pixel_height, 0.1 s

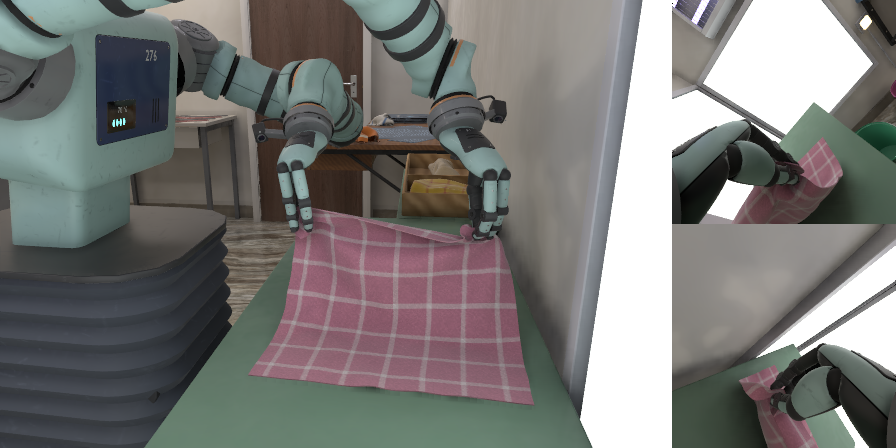R 163 174 550, 1 100 -3, 20 -3 -98, 0, tips 11 35 103, 18 46 105, 3 47 104. L -47 174 585, 7 97 -24, 11 23 97, 0, tips 10 -34 106, 18 -43 106, 2 -41 106. Base. Camera 297, 0 29 96, 100 1 0

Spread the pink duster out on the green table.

R478237105498497499500t503511496i499491496m500497499 L302230105497500502500t504476490i498516493m502508496 B500500500
